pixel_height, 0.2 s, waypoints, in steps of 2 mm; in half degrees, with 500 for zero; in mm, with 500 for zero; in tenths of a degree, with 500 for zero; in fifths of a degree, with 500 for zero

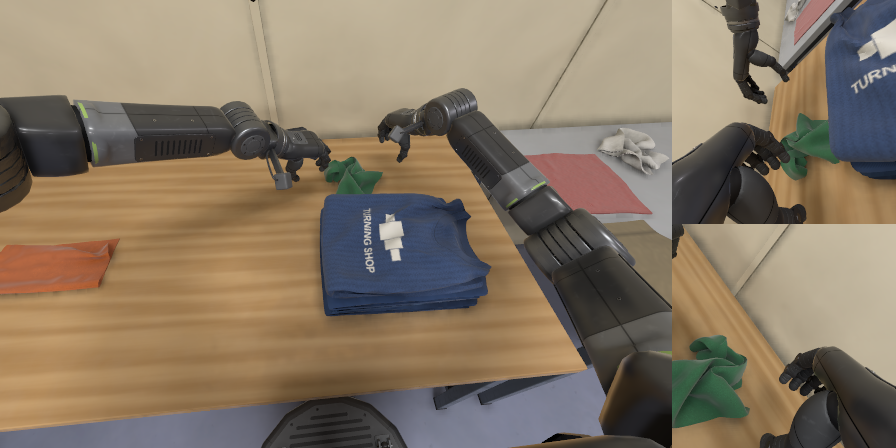R 146 448 623, -2 97 23, -47 -21 86, 59, tips 15 10 124, 21 84 125, 4 84 125, -13 84 122, -28 87 109. L -63 440 520, -4 94 34, -86 14 -49, 49, tips 15 -15 124, 21 -79 126, 4 -79 126, -13 -79 122, -27 -81 110. Base. Head -6 49. Camera 1387, 0 77 63, 100 0 0

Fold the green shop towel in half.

R386151459492512500499t500500500i500500500m500500500r500500500l501499500 L308170474500500500499t500500500i500500500m500500500r500500500l500501500 B500500500
